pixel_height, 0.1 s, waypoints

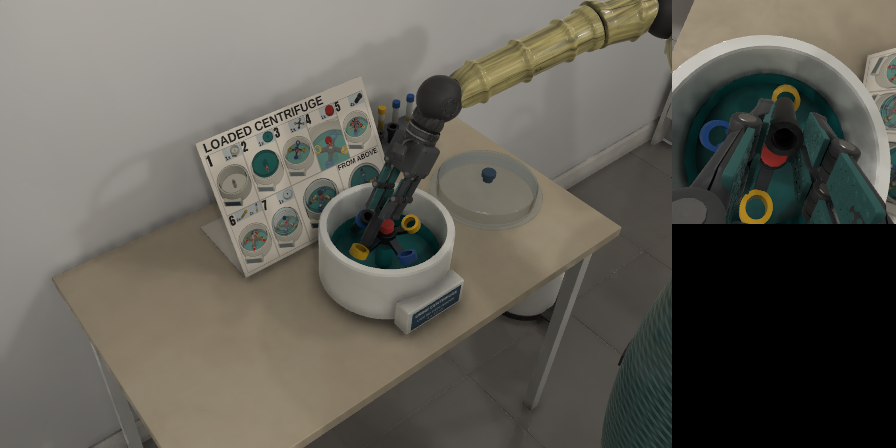R 106 949 1052, -39 87 -29, -60 0 80, 27. Base. Camera 1146, 1 69 72, 100 -1 0

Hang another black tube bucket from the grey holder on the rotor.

R385204198500500500473 B500500500
